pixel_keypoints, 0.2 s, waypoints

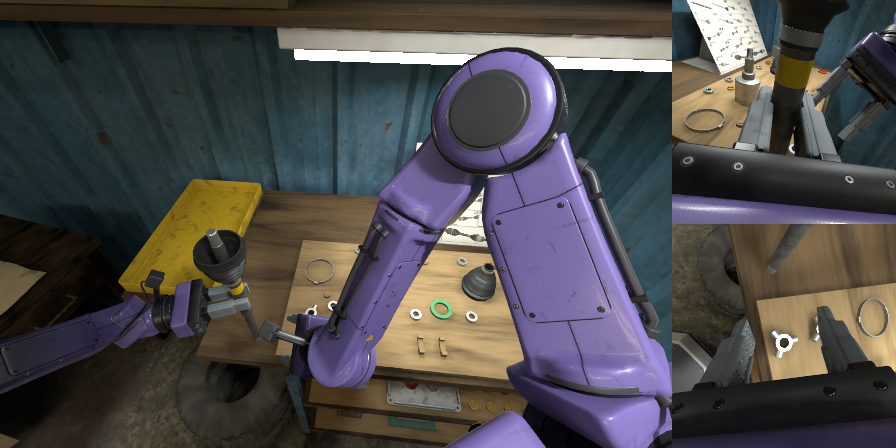R -86 226 590, -45 22 86, 13 -94 31, 62. L -185 144 595, 97 -18 17, 24 69 -69, 25. Base. Head -23 45. Camera 714, 0 -71 -71

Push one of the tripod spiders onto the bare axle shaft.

R479685490451702497472643506 L343627501407618508406596496 B500500500 E500500
